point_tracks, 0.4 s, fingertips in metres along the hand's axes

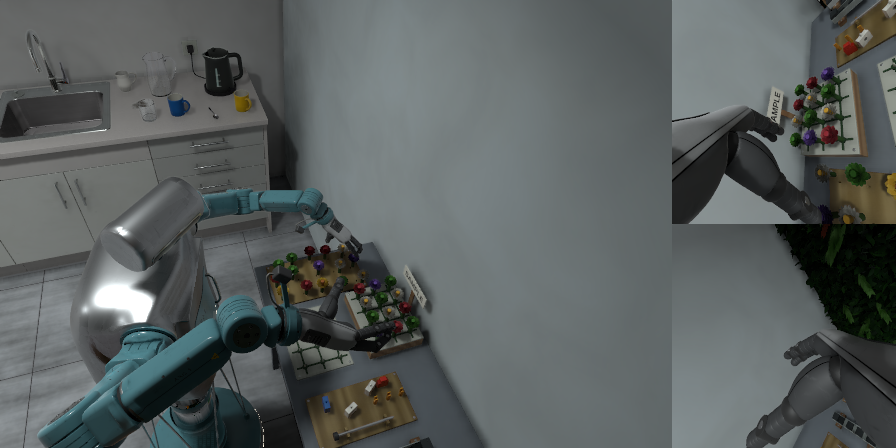R 48 144 800, 56 -32 76, 72 64 -25, 96, tips 15 -12 123, 21 106 124, 4 106 125. L 22 80 1586, 10 52 85, -87 -36 33, 96, tips 15 12 123, 21 -106 124, 4 -106 125. Base. Camera 1424, 6 -71 -70
0: (322.9, 340.4, 0.708)
1: (338.6, 282.4, 0.815)
2: (387.3, 327.9, 0.785)
3 thumb: (0.015, -0.012, 0.123)
4 index: (0.021, 0.106, 0.124)
5 middle: (0.004, 0.106, 0.125)
10: (338.0, 228.2, 1.484)
11: (326.9, 239.7, 1.605)
12: (356.1, 252.3, 1.566)
13 thumb: (0.015, 0.012, 0.123)
14 index: (0.021, -0.106, 0.124)
15 middle: (0.004, -0.106, 0.125)
base: (0.000, 0.000, 0.000)

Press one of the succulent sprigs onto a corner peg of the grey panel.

0: (322.8, 340.4, 0.708)
1: (338.4, 282.4, 0.815)
2: (387.1, 327.9, 0.785)
10: (339.1, 232.1, 1.476)
11: (328.9, 240.7, 1.601)
12: (357.4, 255.0, 1.562)
